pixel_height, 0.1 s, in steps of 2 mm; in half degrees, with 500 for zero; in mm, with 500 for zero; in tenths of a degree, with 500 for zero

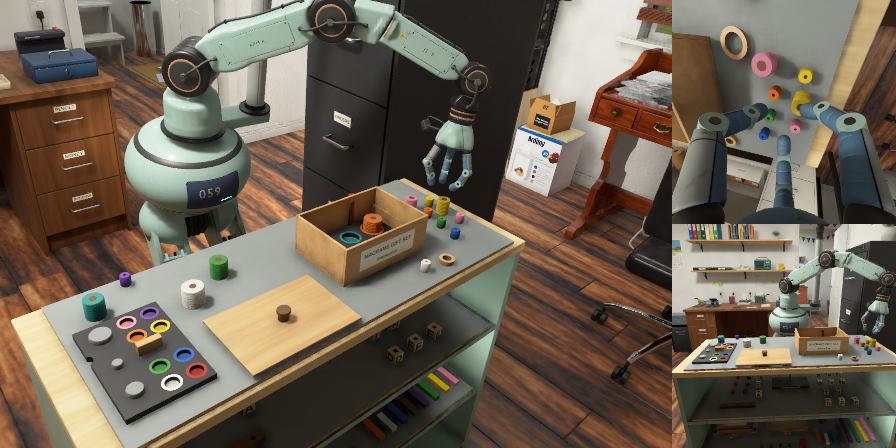R 302 602 1226, -14 98 -14, 95 17 27, 43, tips 0 -29 147, 25 15 147, -26 14 146. Base. Camera 1506, 3 52 85, 100 -6 0

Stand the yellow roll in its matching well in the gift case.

R446185444497501501501t500499500i501500500m500501500 B500500500
